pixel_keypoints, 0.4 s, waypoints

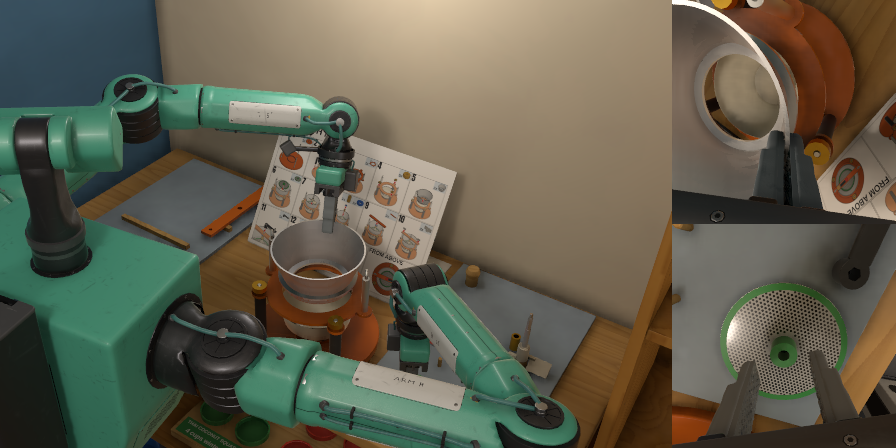R 129 271 1419, -3 81 59, -6 58 -81, 40. L -14 3 1535, -10 95 29, 20 -27 94, 2. Base. Camera 1108, 3 -81 -58

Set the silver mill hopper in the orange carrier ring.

R578653500 L497411502492501499490505503
